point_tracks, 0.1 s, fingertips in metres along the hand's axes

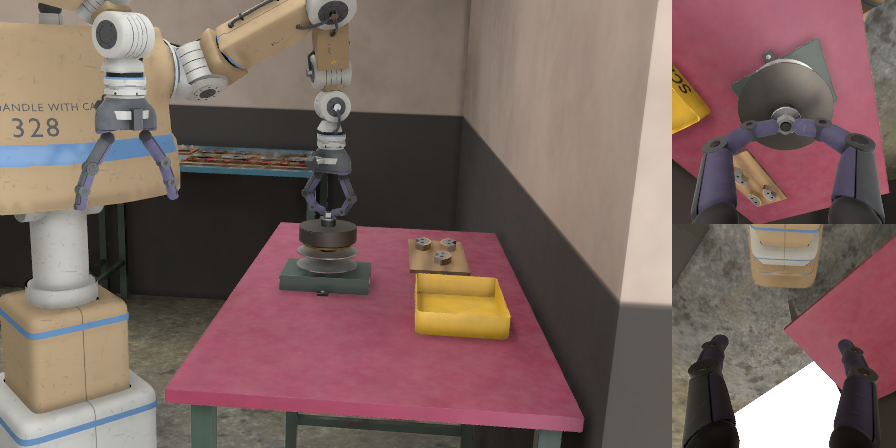R -313 -43 1134, -3 97 23, 76 -13 64, 126, tips 0 -74 146, 0 74 147. L -15 -17 1612, -3 97 23, -88 -14 46, 14, tips 0 17 130, 0 -13 131. Base. Camera 513, 3 -97 -23
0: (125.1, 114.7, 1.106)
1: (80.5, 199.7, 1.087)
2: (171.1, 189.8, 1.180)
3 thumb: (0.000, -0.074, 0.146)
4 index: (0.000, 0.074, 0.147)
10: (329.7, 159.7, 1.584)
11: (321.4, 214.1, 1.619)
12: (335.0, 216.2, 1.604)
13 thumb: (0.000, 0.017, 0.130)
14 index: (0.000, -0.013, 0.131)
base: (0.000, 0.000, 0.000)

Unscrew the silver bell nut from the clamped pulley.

0: (125.0, 114.7, 1.106)
1: (80.5, 199.7, 1.088)
2: (171.1, 189.7, 1.181)
10: (329.6, 159.6, 1.586)
11: (323.4, 214.8, 1.614)
12: (332.7, 215.2, 1.613)
13 thumb: (0.000, 0.013, 0.128)
14 index: (0.000, -0.003, 0.126)
